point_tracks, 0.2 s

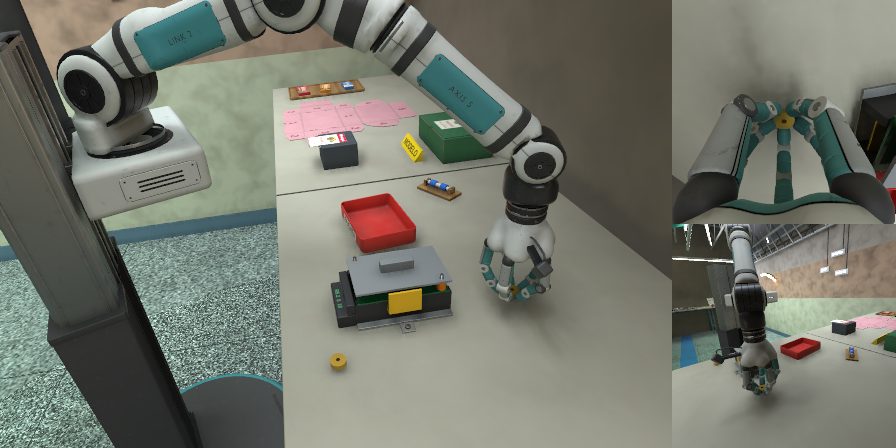R 309 113 754, 8 84 53, -53 -41 74, 21, tips 0 -18 146, 17 -5 146, 11 15 146, -11 15 146, -17 -6 146. Base. Camera 555, -9 -85 -52
0: (521.4, 230.1, 0.690)
1: (521.5, 293.8, 0.738)
2: (501.8, 281.4, 0.769)
3: (0.000, -0.018, 0.146)
4: (0.017, -0.005, 0.146)
5: (0.011, 0.015, 0.146)
6: (-0.011, 0.015, 0.146)
7: (-0.017, -0.006, 0.146)
base: (0.000, 0.000, 0.000)

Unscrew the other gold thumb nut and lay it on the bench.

0: (520.7, 232.4, 0.693)
1: (517.6, 293.4, 0.746)
2: (505.0, 285.5, 0.766)
3: (0.000, -0.009, 0.141)
4: (0.003, -0.001, 0.138)
5: (0.002, 0.004, 0.138)
6: (-0.002, 0.003, 0.138)
7: (-0.004, 0.002, 0.138)
